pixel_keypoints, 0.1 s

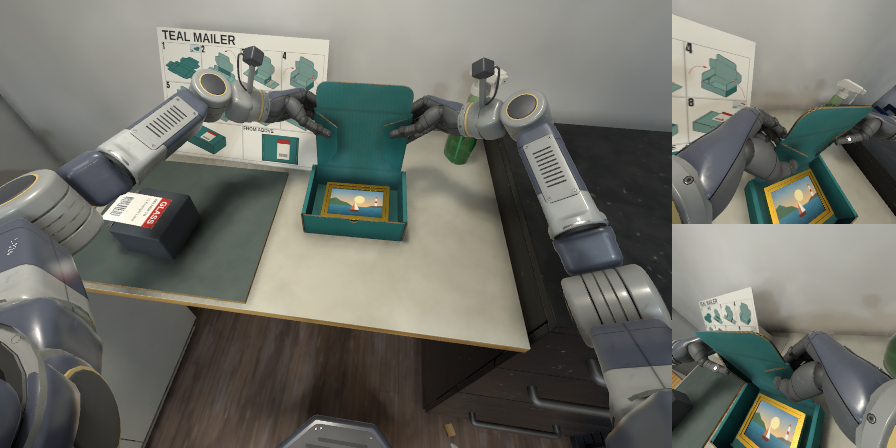R 122 -195 656, -85 35 39, -2 -77 64, 3, tips 15 35 123, 21 53 125, 3 52 125, -13 52 120, -27 50 109. L -16 -207 667, 82 51 27, -25 74 -62, 27, tips 15 -23 125, 21 -65 125, 4 -65 125, -12 -65 122, -27 -68 109. Base. Head 8 52. Camera 1473, 0 -61 -79

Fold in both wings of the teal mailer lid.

R615315501558362504557355498t500518494i499492497m501492496r500499500l500500500 L441299500488360503494344497t502501499i500495500m500495500r500495500l500495500 B500500500 E500500
